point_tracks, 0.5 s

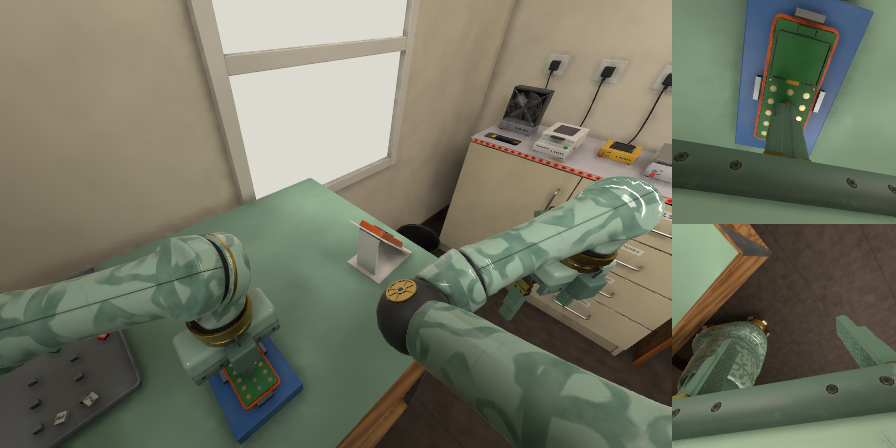R 354 142 479, 0 77 63, 97 -15 18, 110. L -132 210 400, 0 77 63, 75 -42 51, 0. Base. Camera 461, 0 -77 -63
0: (573.3, 256.3, 0.403)
1: (503.8, 311.3, 0.467)
2: (565.8, 296.5, 0.490)
10: (224.6, 321.1, 0.324)
11: (251.7, 360.7, 0.405)
12: (239.2, 370.0, 0.395)
base: (0.000, 0.000, 0.000)

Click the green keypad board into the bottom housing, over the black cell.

0: (573.3, 256.1, 0.403)
1: (503.8, 311.1, 0.467)
2: (565.8, 296.3, 0.490)
10: (219.9, 318.0, 0.320)
11: (248.8, 358.4, 0.402)
12: (235.6, 368.1, 0.391)
